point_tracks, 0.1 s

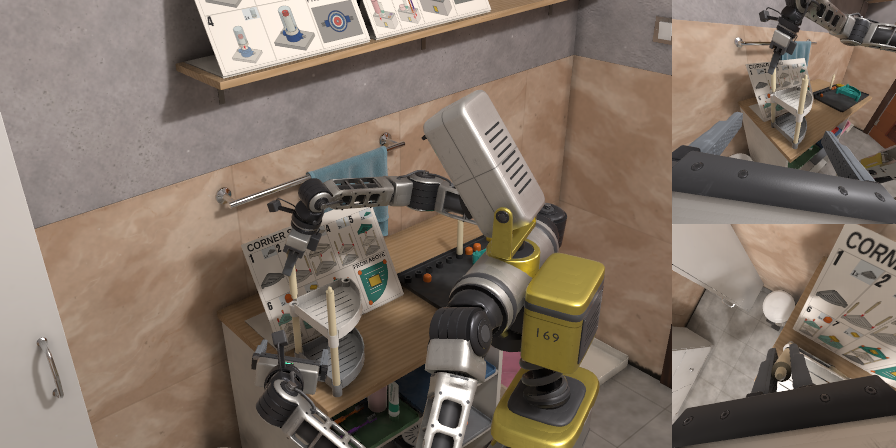R -111 103 1707, -31 80 51, 20 -47 86, 17. L -82 250 1407, 7 -24 97, 99 15 -3, 110. Base. Camera 1171, -6 -88 -47
0: (302.7, 226.2, 1.645)
1: (286.2, 270.6, 1.691)
2: (290.1, 262.4, 1.723)
10: (284.9, 378.2, 1.291)
11: (325.9, 355.6, 1.405)
12: (260.5, 345.2, 1.409)
base: (0.000, 0.000, 0.000)

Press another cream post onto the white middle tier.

0: (302.2, 229.9, 1.650)
1: (286.6, 272.2, 1.703)
2: (288.8, 267.8, 1.720)
10: (284.9, 378.1, 1.291)
11: (325.9, 355.6, 1.405)
12: (260.5, 345.2, 1.409)
